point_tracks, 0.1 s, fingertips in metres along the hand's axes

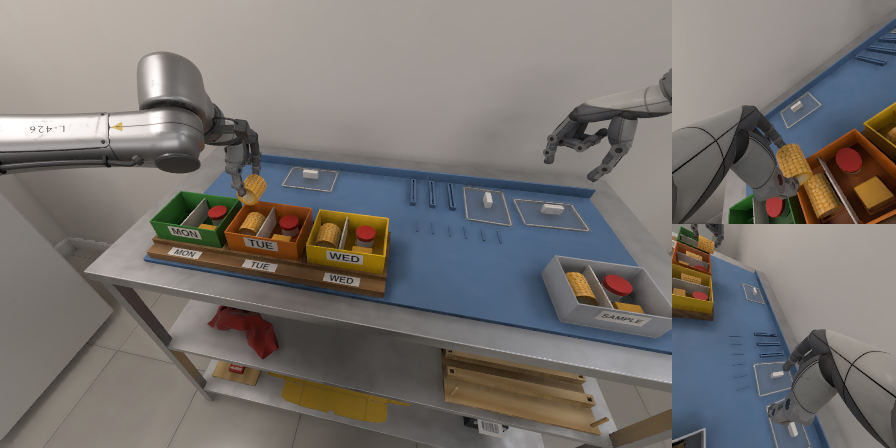R 424 -106 522, 0 74 67, -57 -55 61, 36, tips 13 15 134, 16 87 136, 7 47 80, -11 43 71. L -177 -89 595, 0 74 67, -20 66 -73, 30, tips 13 -17 134, 16 -79 135, 7 -48 68, -11 -47 60. Base. Head 0 42. Camera 488, 0 -74 -67
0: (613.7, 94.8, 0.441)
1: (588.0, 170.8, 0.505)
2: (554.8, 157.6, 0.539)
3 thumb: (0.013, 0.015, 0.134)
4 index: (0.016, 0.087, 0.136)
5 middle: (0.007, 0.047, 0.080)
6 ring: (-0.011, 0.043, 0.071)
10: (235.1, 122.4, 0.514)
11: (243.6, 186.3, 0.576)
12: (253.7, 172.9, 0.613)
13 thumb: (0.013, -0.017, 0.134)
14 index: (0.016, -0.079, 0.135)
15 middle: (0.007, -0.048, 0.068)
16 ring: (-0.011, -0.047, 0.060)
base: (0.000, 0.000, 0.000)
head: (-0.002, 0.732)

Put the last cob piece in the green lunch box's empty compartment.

0: (613.8, 94.8, 0.441)
1: (588.0, 170.8, 0.505)
2: (554.9, 157.6, 0.539)
10: (203.1, 121.5, 0.511)
11: (216.8, 183.7, 0.579)
12: (225.0, 174.5, 0.604)
13 thumb: (0.012, -0.026, 0.133)
14 index: (0.017, -0.071, 0.134)
